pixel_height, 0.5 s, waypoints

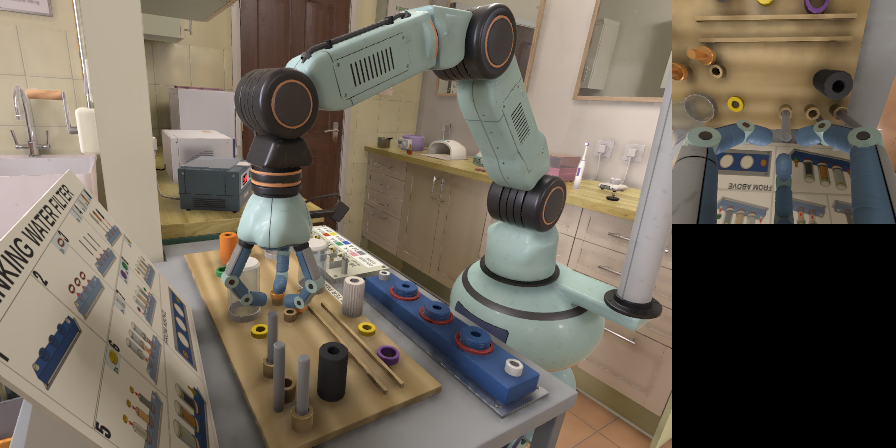R -64 258 447, 1 100 1, -2 1 -100, 27, tips 0 -22 133, 19 11 133, -18 10 133. Base. Camera 382, 2 31 95, 100 -6 0

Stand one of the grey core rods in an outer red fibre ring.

R272307116499500501501t500500500i501500500m499500500 B500500500
